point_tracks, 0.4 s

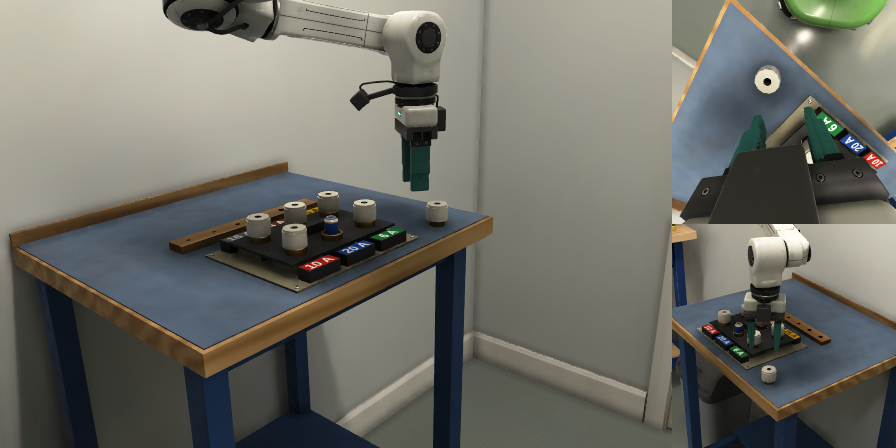R 130 -74 1080, 4 95 32, 11 32 -94, 50. Base. Camera 373, -3 -95 -32
0: (414.3, 103.8, 1.041)
1: (409.7, 172.2, 1.113)
2: (419.4, 183.2, 1.047)
base: (0.000, 0.000, 0.000)

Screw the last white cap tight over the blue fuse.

0: (436.6, 117.1, 1.068)
1: (417.6, 185.7, 1.127)
2: (454.7, 191.5, 1.086)
